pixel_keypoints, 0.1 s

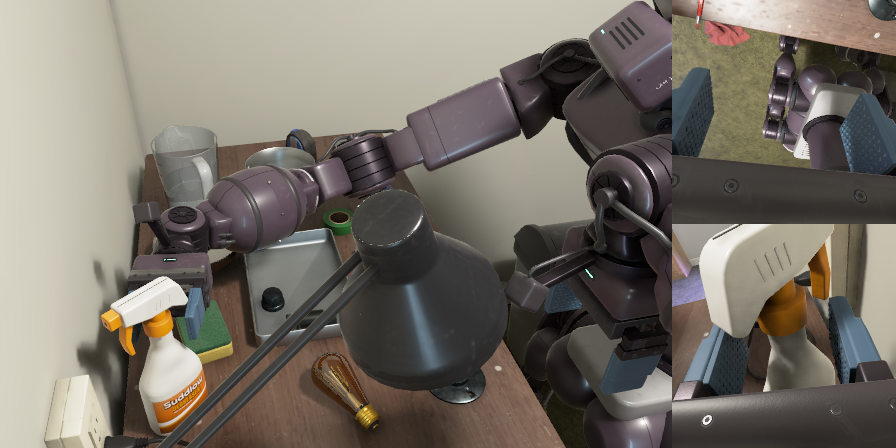R -208 119 726, 6 58 -81, -100 4 -5, 60. L 247 108 584, 0 81 59, -21 -58 79, 94. Camera 681, 0 -81 -59

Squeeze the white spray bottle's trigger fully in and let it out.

R340560488358655487290659487 L788519500
